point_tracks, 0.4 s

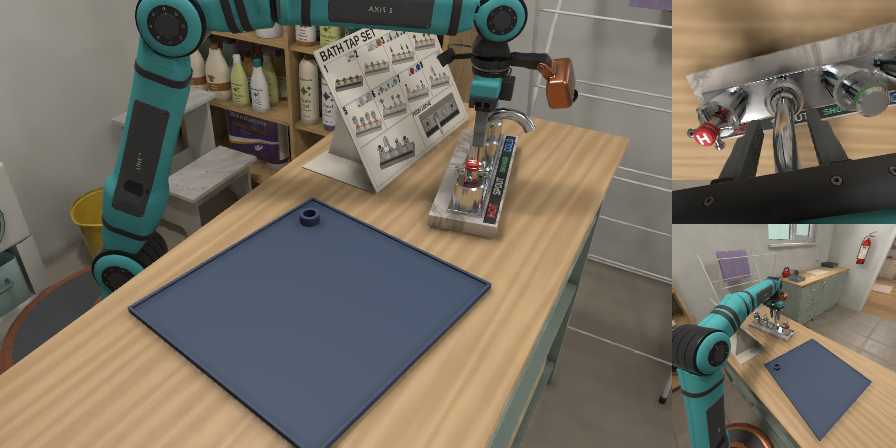R 272 -170 1130, 1 82 58, 34 -55 77, 46. Base. Camera 652, -1 -82 -58
0: (488.8, 71.3, 1.060)
1: (477.3, 140.4, 1.104)
2: (482.5, 125.3, 1.155)
base: (0.000, 0.000, 0.000)

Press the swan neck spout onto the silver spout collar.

0: (492.4, 46.5, 1.034)
1: (480.3, 118.3, 1.078)
2: (485.6, 103.9, 1.129)
